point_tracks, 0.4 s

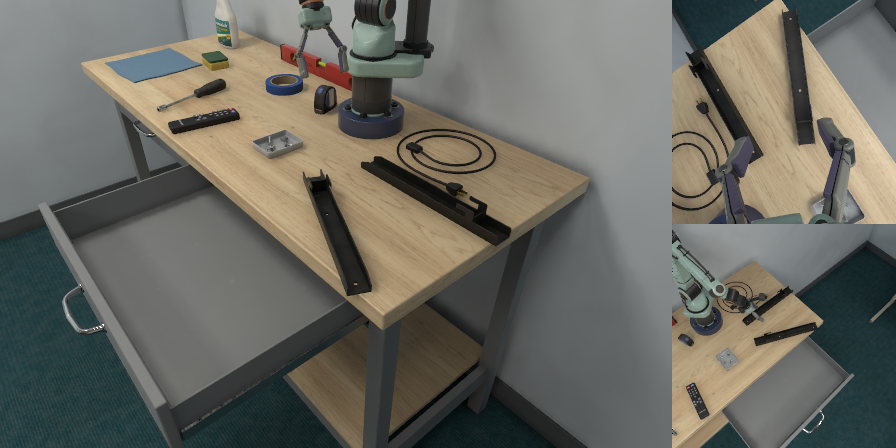R -21 -278 870, 18 97 19, -93 22 -28, 64. Camera 1435, -1 -80 -60
0: (310.6, -2.2, 0.847)
1: (344.8, 65.1, 0.882)
2: (300.8, 71.4, 0.858)

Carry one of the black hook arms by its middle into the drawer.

0: (355.9, 49.2, 0.889)
1: (391.4, 108.5, 0.924)
2: (353.9, 118.8, 0.892)
